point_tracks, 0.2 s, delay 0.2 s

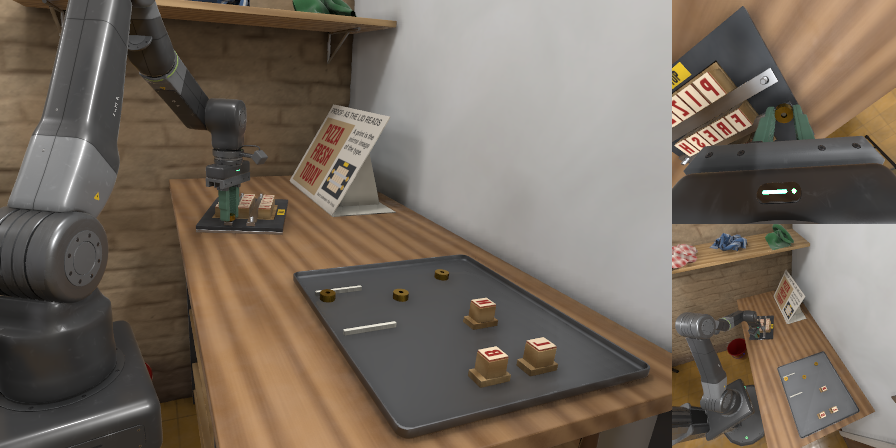R -250 -24 1096, -5 95 30, -37 26 -89, 25. Base. Camera 365, 5 -95 -31
0: (227.6, 162.1, 1.059)
1: (233.9, 210.5, 1.116)
2: (222.9, 215.3, 1.075)
base: (0.000, 0.000, 0.000)

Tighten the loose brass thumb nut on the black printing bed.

0: (227.7, 162.3, 1.059)
1: (233.1, 213.0, 1.098)
2: (224.2, 213.1, 1.093)
